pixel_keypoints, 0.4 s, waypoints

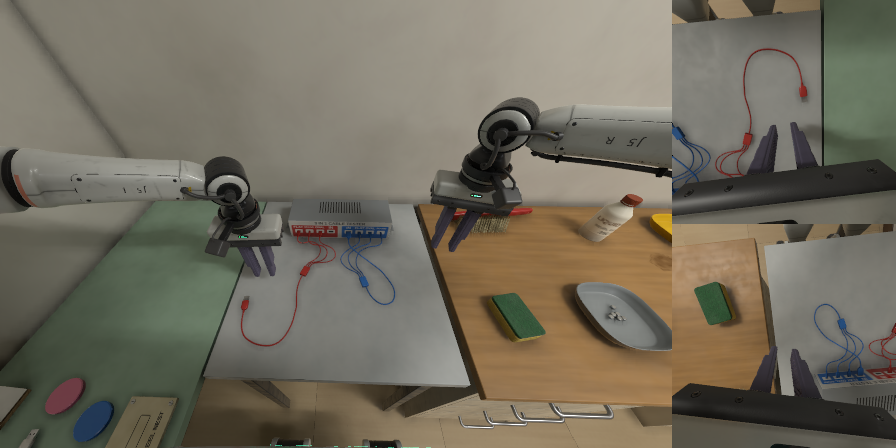R 242 42 500, 0 70 71, -96 -20 19, 25. L -172 111 542, 0 69 72, -100 3 -2, 25. Base. Head 1 46. Camera 527, 0 -70 -72

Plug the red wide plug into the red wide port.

R629465500617530500596523500 L385565431394609440414607443 B500500500
